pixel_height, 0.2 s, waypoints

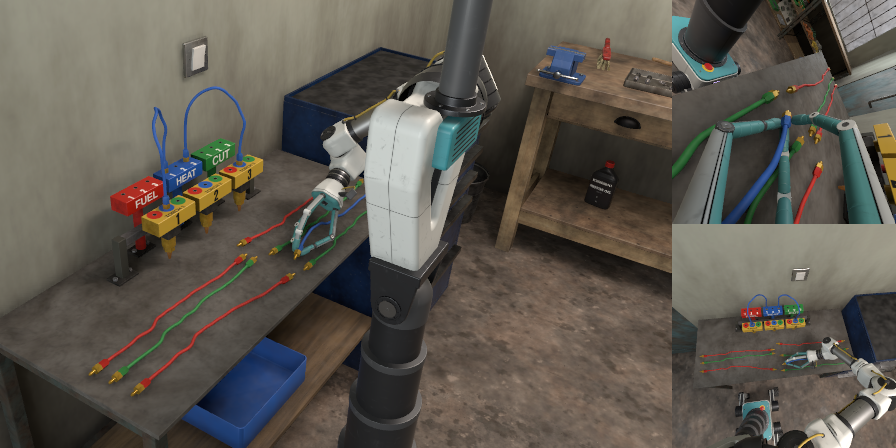R -19 910 1328, -41 50 -76, -88 -44 18, 9, tips 0 -10 198, 17 10 198, -3 2 198. Base. Camera 929, 4 53 85, 100 -8 0

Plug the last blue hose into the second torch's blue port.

R298245029506500497506t500495500i504502500m495503500 B500500500
